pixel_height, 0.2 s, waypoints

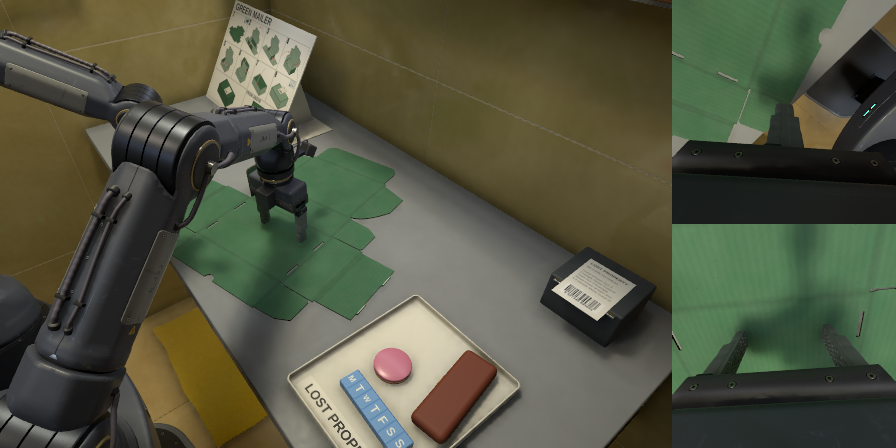R -117 608 714, 1 100 1, 80 0 -60, 90. L -311 541 652, 1 100 0, -28 1 -96, 0. Base. Camera 623, -1 65 76, 100 1 0

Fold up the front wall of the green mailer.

R282231000500500501501 L173242067499528501500 B500500500
